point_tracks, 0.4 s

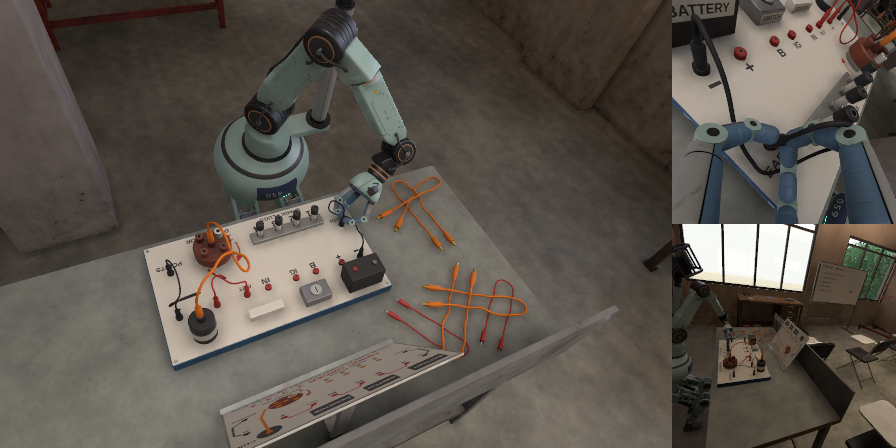R 12 -14 1266, -64 77 7, -72 -62 30, 6, tips 0 -14 133, 8 6 130, -4 8 131. Base. Camera 1047, 10 -61 -79
0: (366.8, 184.8, 1.258)
1: (342.6, 220.9, 1.262)
2: (336.0, 215.2, 1.270)
3: (0.000, -0.014, 0.133)
4: (0.008, 0.006, 0.130)
5: (-0.004, 0.008, 0.131)
base: (0.000, 0.000, 0.000)

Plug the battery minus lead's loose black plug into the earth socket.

0: (366.9, 184.4, 1.256)
1: (345.2, 222.8, 1.259)
2: (333.4, 212.6, 1.272)
3: (0.000, -0.022, 0.133)
4: (0.020, 0.011, 0.133)
5: (-0.017, 0.012, 0.133)
